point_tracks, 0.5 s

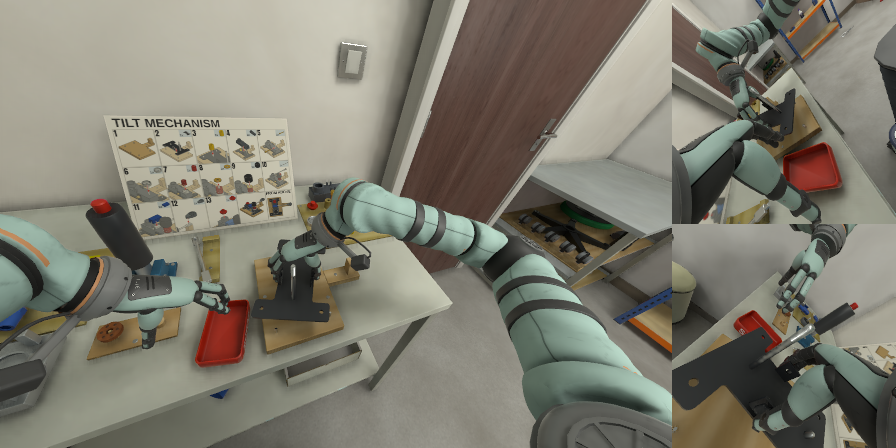R -79 103 453, -13 73 67, -99 -4 -15, 62, tips 14 1 105, 20 76 105, 6 75 105. L -219 148 334, -12 76 64, -80 31 -51, 81, tips 13 10 103, 18 -89 104, 3 -90 105. Base. Head -25 25. Camera 463, 12 -76 -64
0: (296.7, 232.2, 0.373)
1: (316.2, 274.1, 0.459)
2: (275.1, 274.1, 0.447)
3: (0.014, 0.001, 0.105)
4: (0.020, 0.076, 0.105)
5: (0.006, 0.075, 0.105)
10: (157.0, 272.5, 0.258)
11: (146.6, 341.7, 0.308)
12: (223.8, 305.5, 0.360)
13: (0.013, 0.010, 0.103)
14: (0.018, -0.089, 0.104)
15: (0.003, -0.090, 0.105)
base: (0.000, 0.000, 0.000)
head: (-0.444, 0.444)

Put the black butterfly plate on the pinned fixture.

0: (297.3, 237.7, 0.380)
1: (310.9, 273.1, 0.473)
2: (279.1, 282.2, 0.447)
3: (0.015, 0.041, 0.099)
4: (0.019, 0.054, 0.103)
5: (0.005, 0.056, 0.102)
10: (156.9, 272.6, 0.257)
11: (146.5, 341.8, 0.308)
12: (223.8, 305.6, 0.360)
